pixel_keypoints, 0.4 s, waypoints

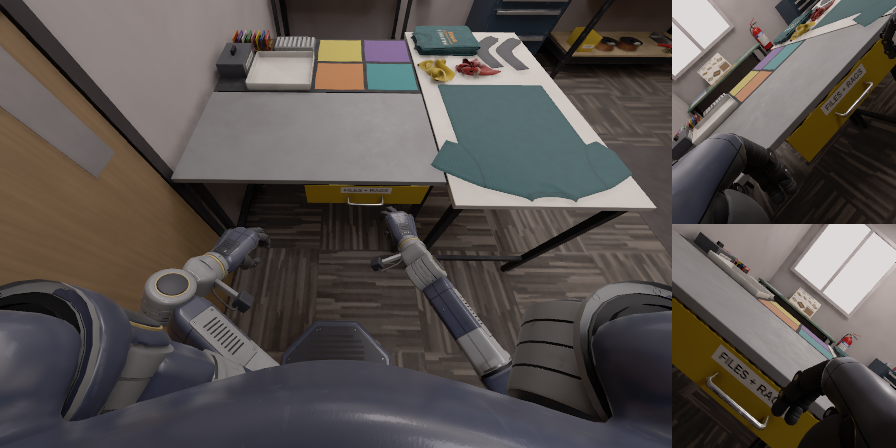R 159 6 734, -7 3 100, -14 -99 2, 34, tips 16 22 124, 24 71 125, 7 71 125, -10 40 66, -22 39 60. L -191 71 580, 9 27 96, -34 91 -23, 27, tips 15 -26 124, 23 -68 126, 6 -68 126, -10 -40 66, -22 -39 60. Base. Head 0 60. Camera 1430, 0 -50 -87

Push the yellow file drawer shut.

R564502490551518491548489492t500500500i500500499m500500500r500500499l500500500 L400527500419556498429526501m500500500r500500500l500500500 B500500500 E501500
